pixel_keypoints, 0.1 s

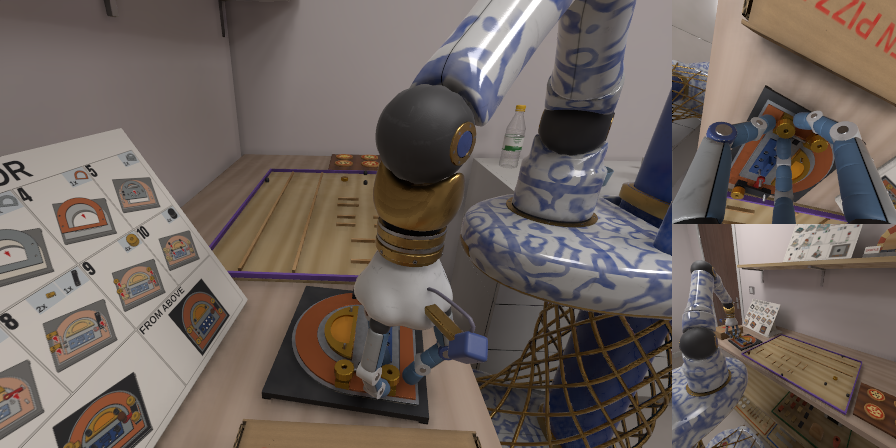R 61 158 378, -3 90 43, -99 -9 12, 24, tips 0 -20 146, 20 10 147, -17 9 146. Base. Camera 348, 1 -91 -42

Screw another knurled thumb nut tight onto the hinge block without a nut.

R566577501573705530534725469t500499500i499501500m499501500 B500500500
